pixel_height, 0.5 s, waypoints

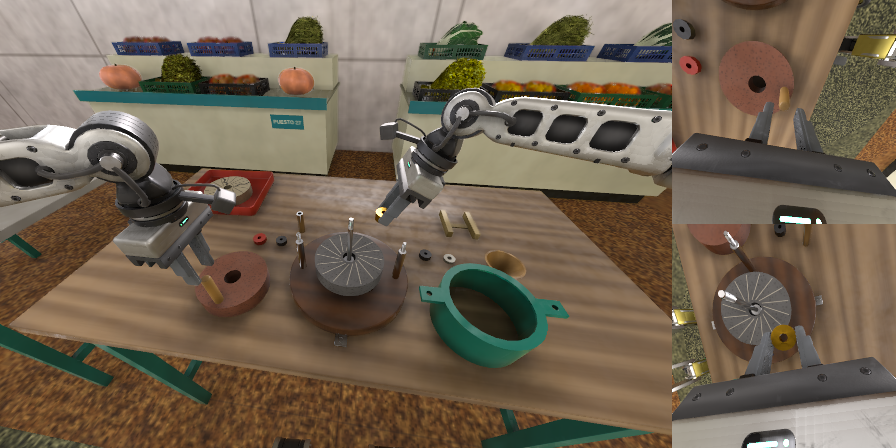R 100 281 356, -43 90 6, 14 0 99, 32. L -230 304 234, 0 100 0, -13 0 -99, 29. Base. Head 3 41. Camera 437, 0 66 75, 100 0 0

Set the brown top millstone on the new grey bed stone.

R355199219500500500468 L198267134500500500500 B500500500
